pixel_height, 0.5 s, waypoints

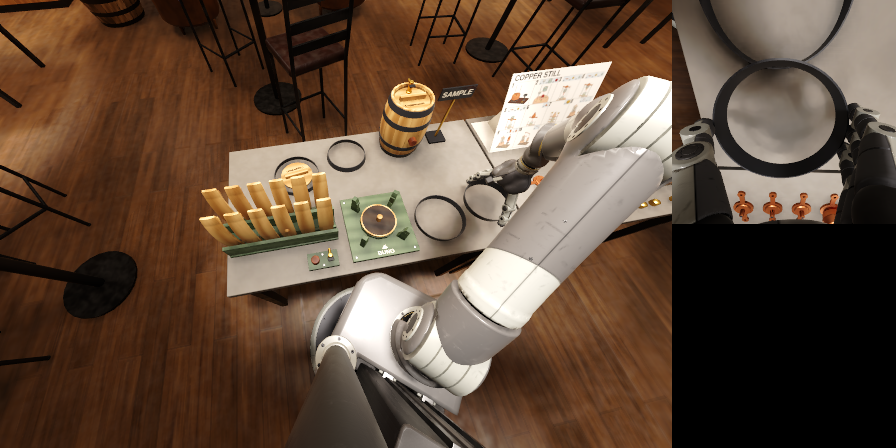R 570 718 439, 1 100 0, -18 0 98, 152, tips 0 -103 170, 30 89 178, 0 94 175, -30 90 178. Base. Camera 797, 0 91 42, 100 0 0

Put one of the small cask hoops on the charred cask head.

R467191149500500500500t500522509i500487504m500490504r500487504 B500500500
